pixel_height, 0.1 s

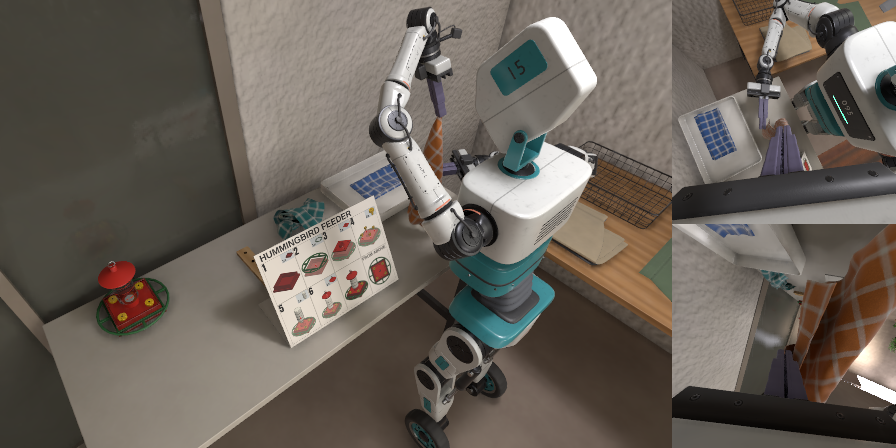R 300 880 1176, -98 0 -21, 21 16 -96, 2. L 301 624 1123, 33 94 -5, 36 -18 -91, 2. Base. Camera 1120, 0 69 72, 100 0 0

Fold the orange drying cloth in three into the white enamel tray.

R424171239500500500498 L440110496500500500498
